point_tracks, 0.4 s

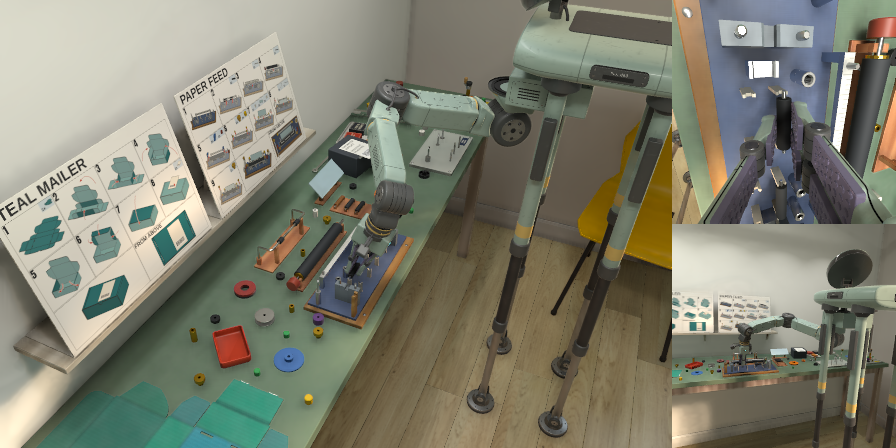R 51 105 1480, -31 66 68, -85 -52 11, 13. Base. Camera 1826, 0 -80 -61
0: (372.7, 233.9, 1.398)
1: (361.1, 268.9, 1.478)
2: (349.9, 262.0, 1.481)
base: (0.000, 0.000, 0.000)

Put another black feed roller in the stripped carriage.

0: (372.5, 236.7, 1.402)
1: (363.6, 273.0, 1.482)
2: (347.3, 262.8, 1.487)
